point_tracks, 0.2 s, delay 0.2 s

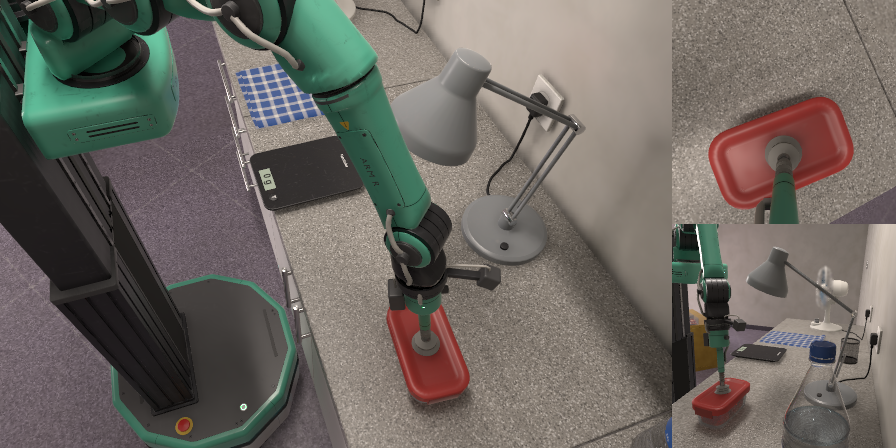R 146 195 796, 17 67 72, -5 73 -68, 40. Camera 813, 1 -60 -80
0: (422.3, 302.8, 0.709)
1: (424.1, 327.9, 0.816)
2: (426.9, 361.5, 0.775)

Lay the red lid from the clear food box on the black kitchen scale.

0: (421.6, 294.9, 0.695)
1: (424.3, 332.4, 0.789)
2: (425.3, 343.7, 0.775)
